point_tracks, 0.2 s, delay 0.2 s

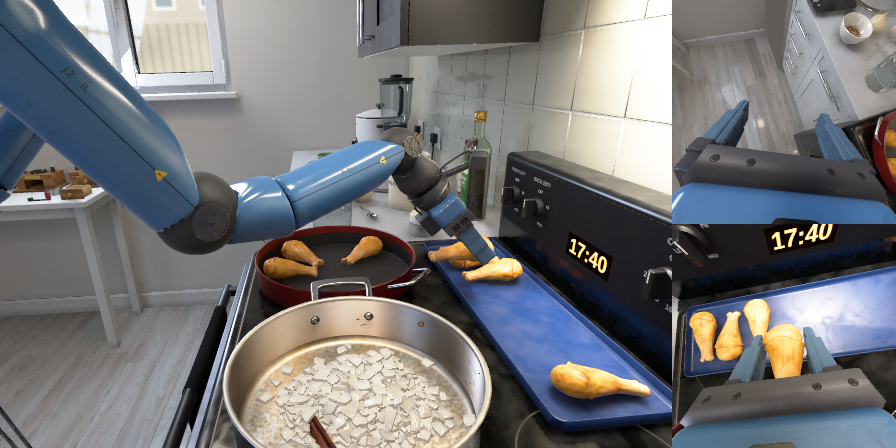R 242 41 715, 66 68 31, 9 34 -94, 53. L -453 -154 958, 27 48 83, 93 10 -36, 94. Base. Camera 388, -3 -94 -34
0: (435.1, 197.6, 0.678)
1: (467.8, 238.7, 0.749)
2: (485.1, 255.3, 0.681)
10: (99.5, 120.1, 0.858)
11: (157.3, 157.2, 0.937)
12: (119.9, 155.0, 0.978)
base: (0.000, 0.000, 0.000)

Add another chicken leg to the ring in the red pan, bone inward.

0: (383.3, 193.5, 0.742)
1: (417.6, 231.8, 0.813)
2: (429.2, 245.5, 0.748)
10: (99.4, 120.1, 0.857)
11: (157.3, 157.1, 0.936)
12: (119.9, 155.0, 0.978)
